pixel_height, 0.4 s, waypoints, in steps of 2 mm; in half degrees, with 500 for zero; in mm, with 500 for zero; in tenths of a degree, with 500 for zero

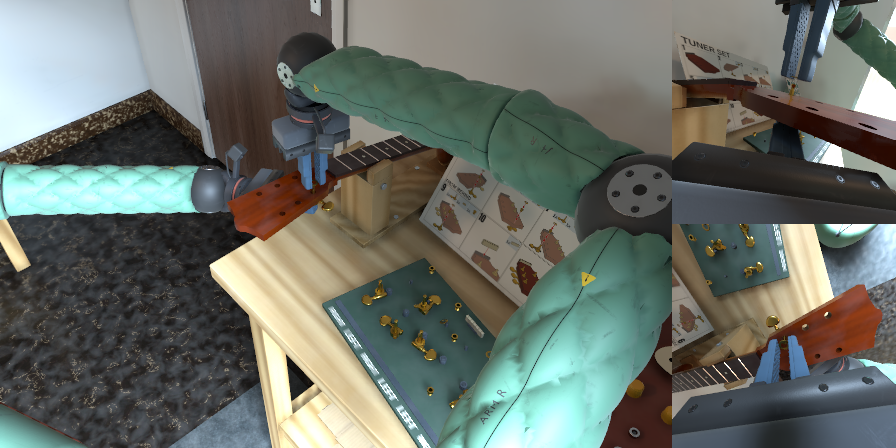R -42 677 775, 0 100 0, -88 0 -48, 14. L -52 746 782, 90 -17 -40, -40 0 -92, 0. Base. Camera 1719, -1 71 70, 100 1 0

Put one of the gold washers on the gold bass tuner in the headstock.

R312179519501500500498 L308203488499500499500 B500500500
